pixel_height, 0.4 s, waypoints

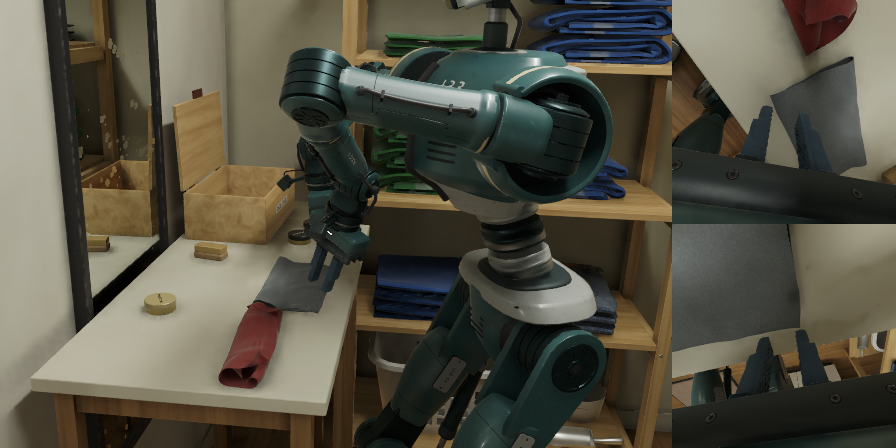R -4 477 1391, 14 99 0, 13 -2 99, 26. L -17 475 1175, -28 95 16, -69 -32 65, 26. Base. Camera 542, 1 30 95, 100 -2 0

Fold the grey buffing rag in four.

R328244059 L319280060486529492500 B500500500
